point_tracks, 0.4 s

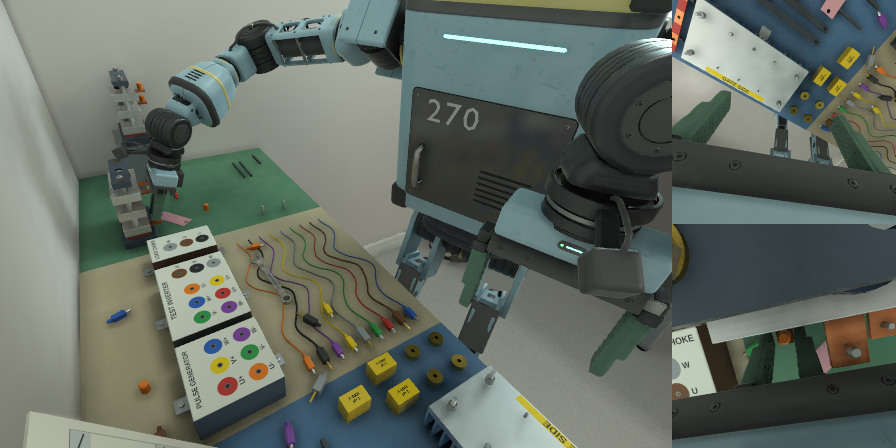R -432 -28 831, -34 86 38, -51 -50 70, 22. L 187 96 336, -4 82 56, -78 -38 50, 110. Base. Camera 529, 4 -82 -56
0: (161.9, 164.8, 0.786)
1: (155.8, 215.5, 0.817)
2: (153.2, 207.1, 0.846)
10: (584.1, 219.3, 0.268)
11: (464.0, 290.1, 0.369)
12: (607.2, 361.5, 0.303)
base: (0.000, 0.000, 0.000)

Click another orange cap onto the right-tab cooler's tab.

0: (162.7, 155.4, 0.756)
1: (157.3, 208.8, 0.787)
2: (154.3, 199.8, 0.818)
10: (584.0, 219.6, 0.268)
11: (464.1, 290.2, 0.369)
12: (607.1, 361.7, 0.304)
